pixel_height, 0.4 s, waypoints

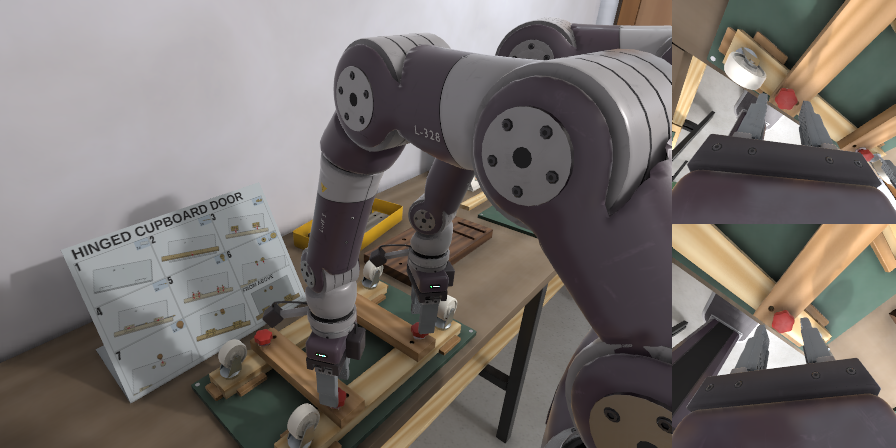R 149 546 644, -1 100 1, -9 -1 100, 46. L -17 544 486, 0 100 0, 31 0 95, 46. Base. Camera 636, -1 47 88, 100 3 0

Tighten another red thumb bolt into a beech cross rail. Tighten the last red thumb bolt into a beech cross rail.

R464288154500500500500 L331392157500500500500 B500500500
